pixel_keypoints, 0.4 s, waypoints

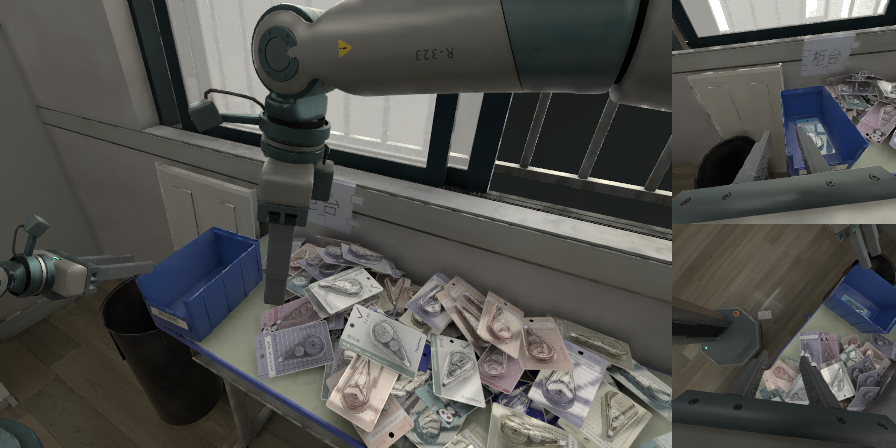R -73 66 443, -17 84 52, -3 -53 85, 57. L -414 84 726, 39 2 92, 90 21 -39, 45. Camera 611, 0 -85 -53

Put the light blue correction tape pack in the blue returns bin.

R451451502 L219568447298565453276553455
